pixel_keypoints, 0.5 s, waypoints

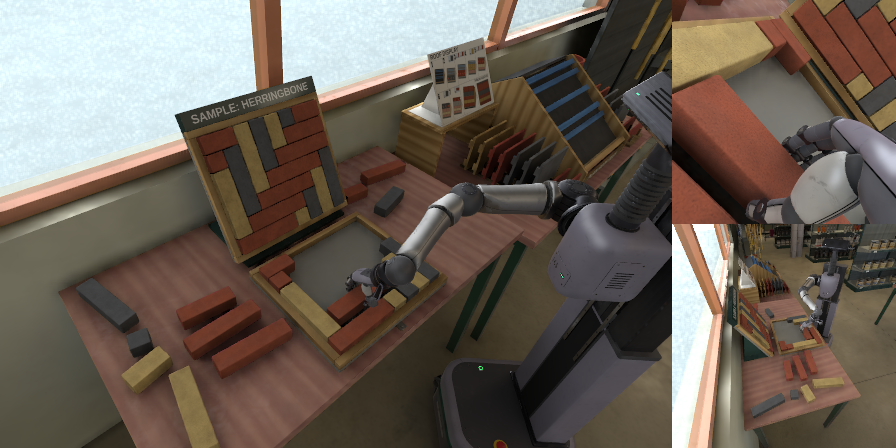R 61 198 1096, -8 76 65, -68 -51 52, 43, tips 12 12 105, 18 67 106, 3 67 105, -10 67 102. Base. Camera 1720, 6 -75 -66

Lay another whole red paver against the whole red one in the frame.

R527564503528617506515601499t501531491i500482497m500490498r500496499
